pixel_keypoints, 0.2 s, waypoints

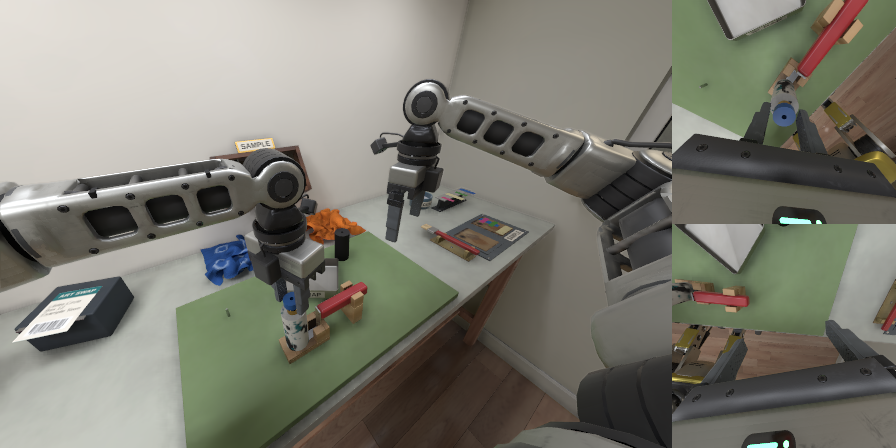R 138 -5 449, 0 86 51, 60 -41 69, 110. L -74 125 372, 0 86 51, 83 28 -47, 37. Base. Camera 1269, 0 -86 -51

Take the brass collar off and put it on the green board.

R578405505553516500578478502 L447521503465619509446601494 B500500500
